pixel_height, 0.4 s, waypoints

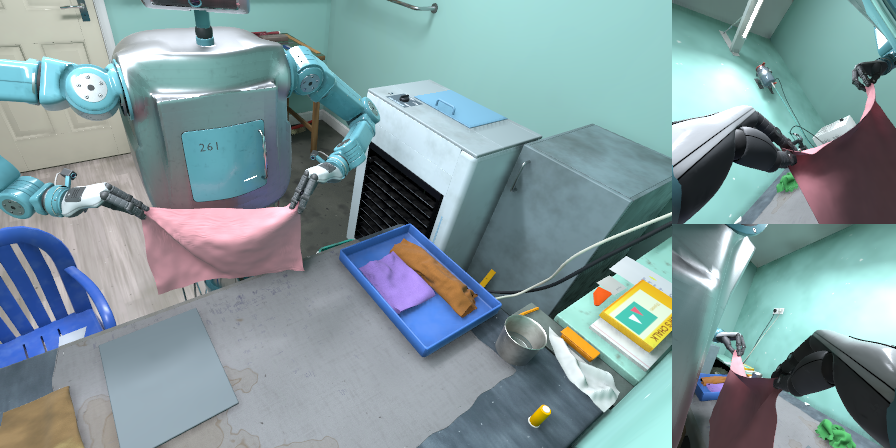R -374 543 655, 80 56 21, 60 -72 -35, 0, tips 13 44 124, 21 50 125, 3 47 125. L -42 558 730, -46 68 -57, 22 71 67, 0, tips 16 -42 125, 23 -51 126, 3 -43 123. Base. Camera 814, 6 64 77, 100 -9 0

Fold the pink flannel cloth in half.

R140210271500500500500t504523490i498483492m502491496 L296205256500500500500t503475489i495518492m501505497
